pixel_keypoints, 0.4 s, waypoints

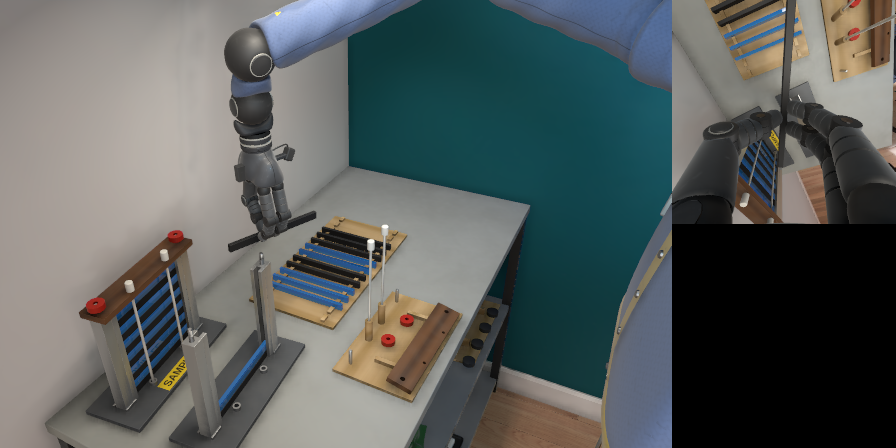R -144 7 1202, 4 86 51, 62 38 -69, 3, tips 0 -13 175, 15 12 177, -15 12 177. Base. Camera 907, -2 -86 -52

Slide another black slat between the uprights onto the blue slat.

R384458363390544368397547375t500514494i500488495m500489496 B500500500
